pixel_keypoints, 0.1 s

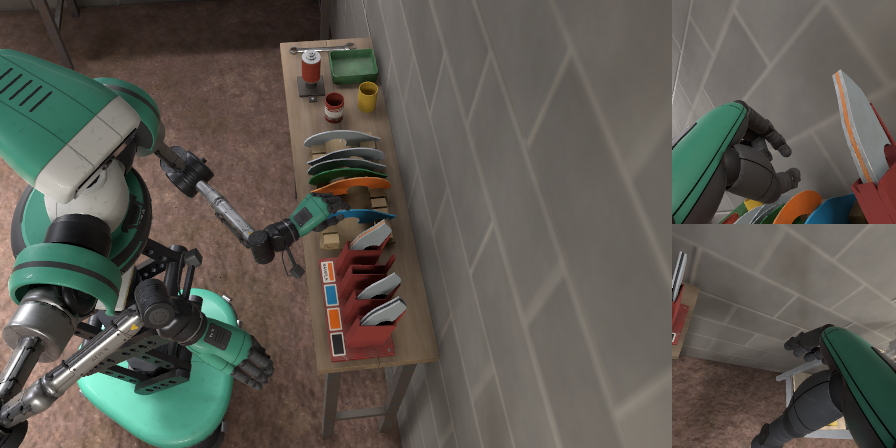R -175 233 1181, -3 52 85, 97 24 -11, 96, tips 15 -12 123, 21 106 124, 4 106 125, -13 107 122, -28 104 102. L 17 -27 1635, 67 -8 74, -47 72 51, 6, tips 15 -32 124, 16 -62 125, 6 -43 74, -10 -41 66, -22 -39 59. Base. Camera 2384, 4 -52 -85

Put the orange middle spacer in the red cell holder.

R393658500 L476464513503475515508458517t500500500i500500500m500499500r500500499l500500500 B500500500
